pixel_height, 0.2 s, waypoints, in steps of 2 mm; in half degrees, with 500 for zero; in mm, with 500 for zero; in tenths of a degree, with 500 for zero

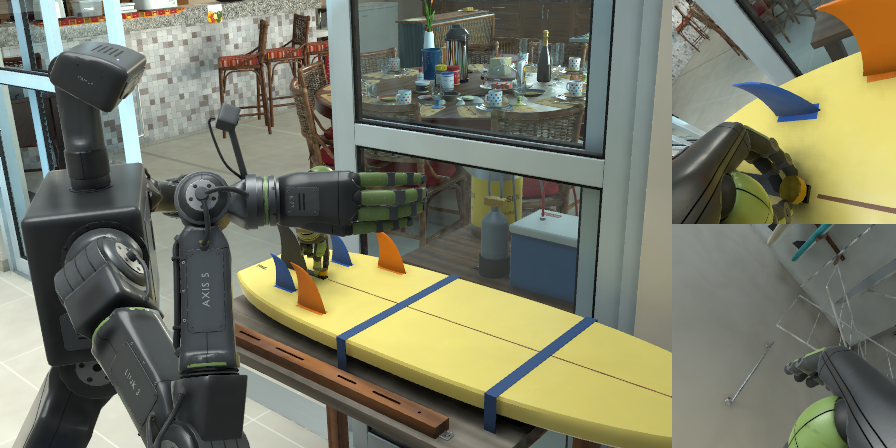R 44 275 931, 73 13 67, 69 -11 -72, 96, tips 15 -12 123, 21 106 124, 4 106 125, -13 107 122, -28 104 102. L -79 786 1871, 0 100 1, -12 1 -99, 12, tips 7 -35 122, 24 -65 126, 5 -59 124, -10 -43 55, -22 -42 51. Base. Camera 1630, -2 33 94, 100 5 0

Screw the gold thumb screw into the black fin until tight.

R382180678 L321269422500501500488t504477491i496520492m500509495r500500500l501500500 B500500500
